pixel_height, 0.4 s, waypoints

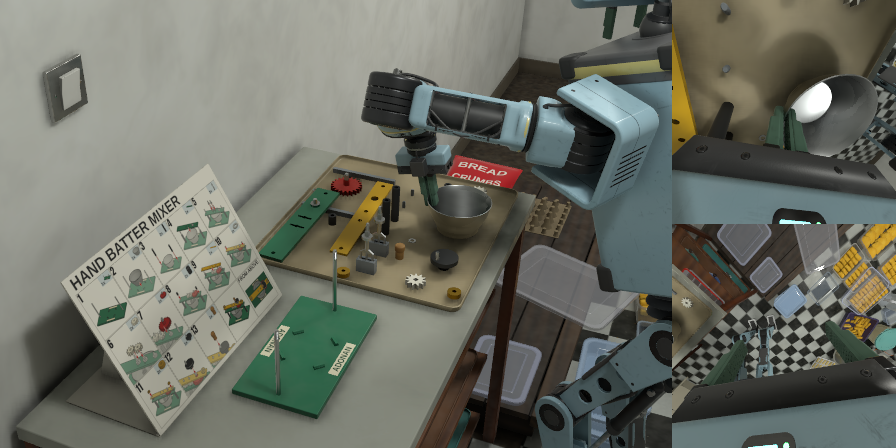R 676 721 2006, 0 100 0, 77 0 64, 110. L 216 1004 1692, 22 97 -10, 89 -24 -38, 4. Base. Camera 1067, 0 53 85, 100 -1 0

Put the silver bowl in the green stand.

R622027346 L430187117500470500496 B500500500
